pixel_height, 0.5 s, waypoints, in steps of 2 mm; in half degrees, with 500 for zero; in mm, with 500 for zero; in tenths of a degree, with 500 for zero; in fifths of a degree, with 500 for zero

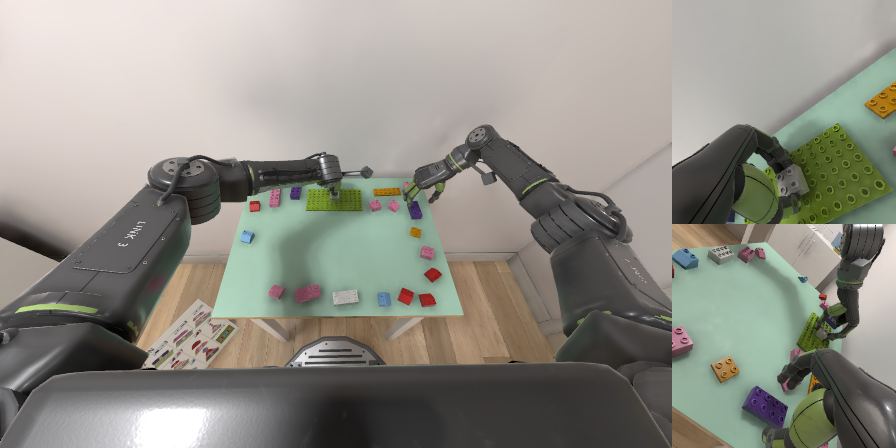R 267 538 466, 0 100 0, -100 0 -7, 54, tips 15 12 124, 24 81 125, 6 81 125, -10 40 66, -22 39 60. L -7 568 523, 2 100 0, 3 0 -100, 26, tips 15 -23 124, 23 -64 125, 6 -65 124, -10 -43 56, -22 -41 51. Base. Head -1 55. Camera 1348, 0 82 57, 100 0 0

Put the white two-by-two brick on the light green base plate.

R419199404500500500499t500499500i500500500m500499500r500500501l500500501 L333193389500500500485t502473492i498513496m500511497r500501500l501501501 B500500500 E499499
